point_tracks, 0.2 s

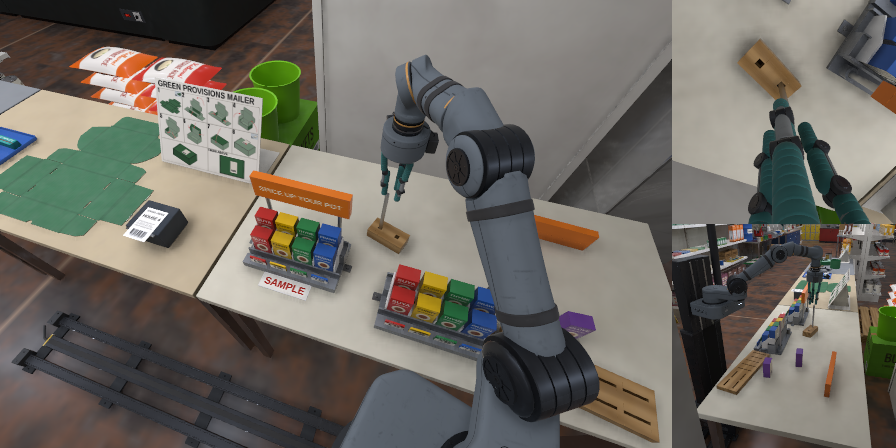R 152 -88 800, 0 60 80, -59 65 -48, 29. Base. Camera 817, 0 -59 -81
0: (399.9, 154.8, 0.704)
1: (396.7, 184.5, 0.812)
2: (387.5, 195.5, 0.789)
base: (0.000, 0.000, 0.000)

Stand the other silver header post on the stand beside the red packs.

0: (395.4, 153.2, 0.712)
1: (392.8, 182.6, 0.820)
2: (383.5, 193.4, 0.797)
